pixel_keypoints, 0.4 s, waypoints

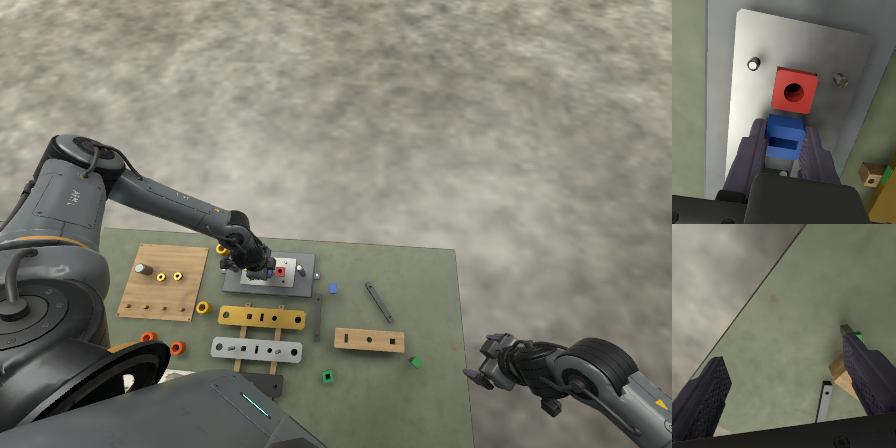R 355 324 654, 0 36 93, -69 67 -26, 94. L -226 151 886, 1 37 93, -6 93 -36, 30. Base. Camera 939, 0 -36 -93

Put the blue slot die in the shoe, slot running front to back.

R674706500 L422555508430582504433553510 B500500500
